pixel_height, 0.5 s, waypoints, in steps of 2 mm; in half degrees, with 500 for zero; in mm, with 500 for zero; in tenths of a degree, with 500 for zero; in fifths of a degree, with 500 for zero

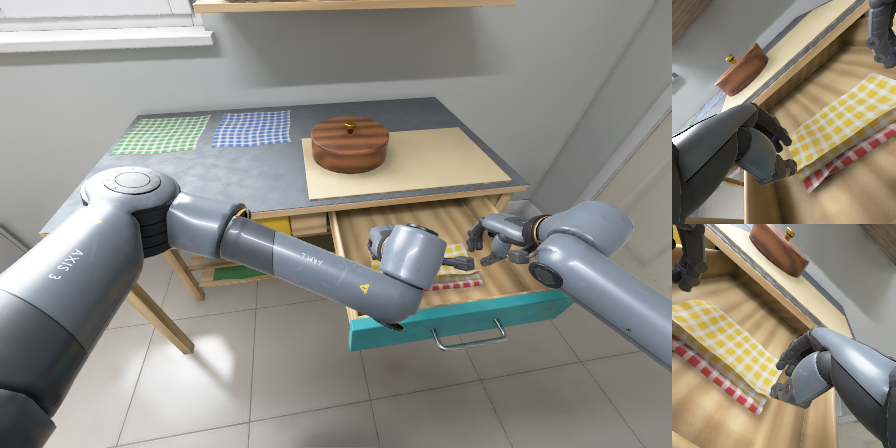R 317 468 379, -2 100 8, -22 -8 97, 21, tips 17 28 124, 25 65 125, 6 66 125, -13 40 67. L 110 469 352, 0 100 9, 8 9 -99, 21, tips 17 -28 123, 25 -66 125, 6 -66 124, -13 -40 66. Base. Head 0 45. Camera 1218, 0 71 71, 100 0 0

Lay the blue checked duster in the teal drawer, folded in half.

R473219401491500498500t500499500i500501500m500500500r500500500 L379228401490500499501t500501500i500499500m500499500r500500500 B500500500 E500500
